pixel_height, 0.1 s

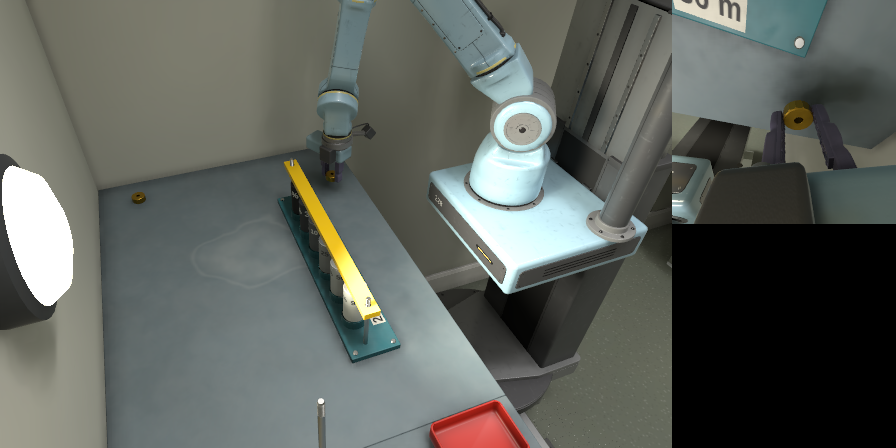R 4 693 974, -1 100 1, -76 -1 64, 29. Camera 736, 0 65 76, 100 0 0

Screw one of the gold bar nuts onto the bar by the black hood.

R333157095500482500493
